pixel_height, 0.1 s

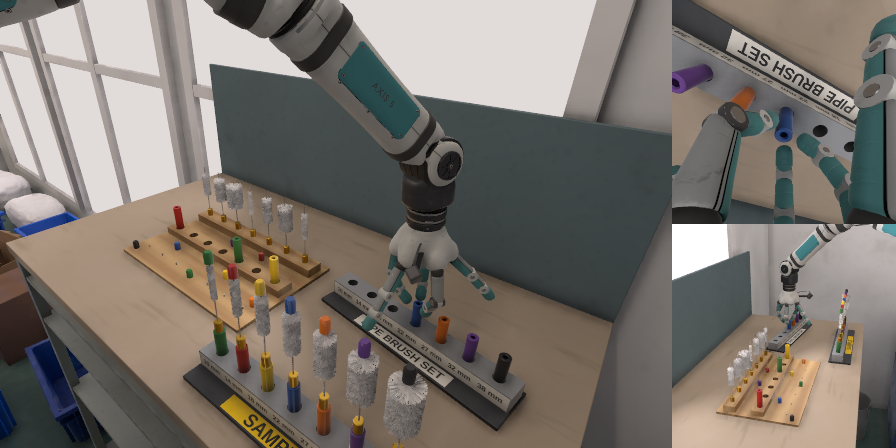R 151 432 535, 5 100 -1, -29 3 96, 28, tips 0 -22 147, 105 -34 136, 13 18 146, -13 17 146, -110 -36 132. Base. Camera 517, 1 47 88, 100 -2 0

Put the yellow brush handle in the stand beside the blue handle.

R412290102500500500499t500500500i504498497m500500500r500500500l498499498 B500500500
